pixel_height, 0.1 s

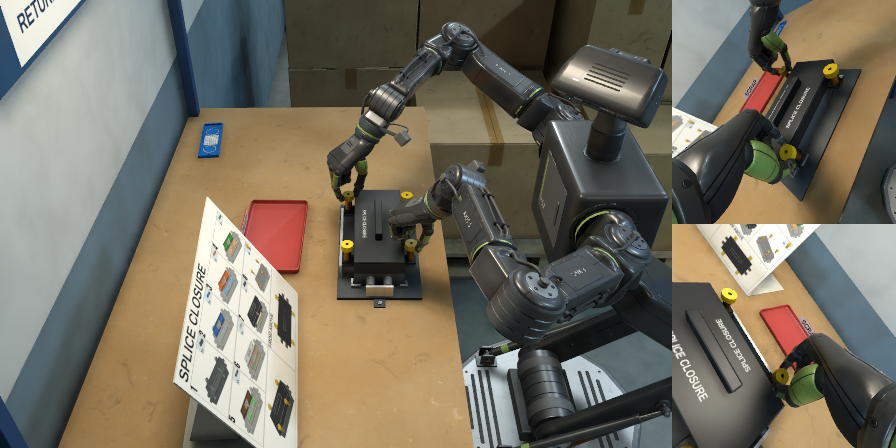R 6 903 1222, 1 100 1, -90 1 -44, 9, tips 16 30 124, 15 64 125, 7 44 66, -10 41 58, -21 40 53. L 131 903 1049, 0 100 -1, 82 0 -58, 9, tips 15 -29 124, 15 -63 125, 7 -44 67, -9 -40 59, -21 -41 53. Base. Camera 996, -2 63 78, 100 2 0

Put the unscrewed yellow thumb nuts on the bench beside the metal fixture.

R347193093499458500491t500514496i502487496m500500498r500500499l500501499 L410241094500458500491t502486496i502513495m500500497r500499498l500499498 B500500500
